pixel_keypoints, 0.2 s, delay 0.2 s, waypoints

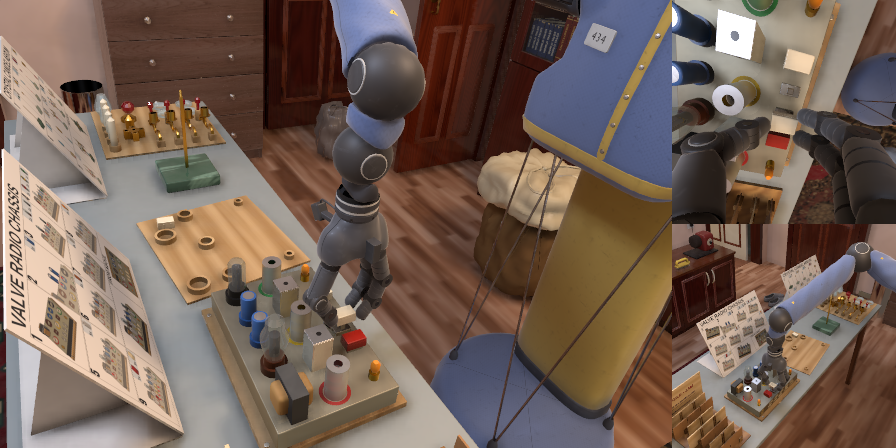R 14 130 803, -7 83 55, 78 -30 55, 29, tips 0 -28 176, 15 25 178, -15 22 178. Base. Camera 651, 8 -83 -55

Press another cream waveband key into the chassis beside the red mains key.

R514532502499631507516619496t500505499i500495499m500496498 B500500500
